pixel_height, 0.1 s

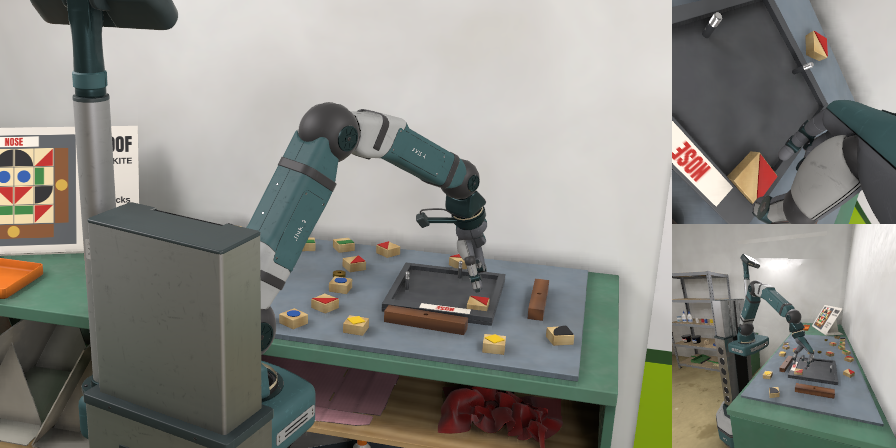R 295 748 1779, 20 91 -35, 24 30 92, 29, tips 15 16 124, 16 77 125, 6 44 74. Base. Camera 821, 1 33 94, 100 -2 0

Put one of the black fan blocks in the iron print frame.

R452269089503489497505t500497500i499504500m500500499 B500500500
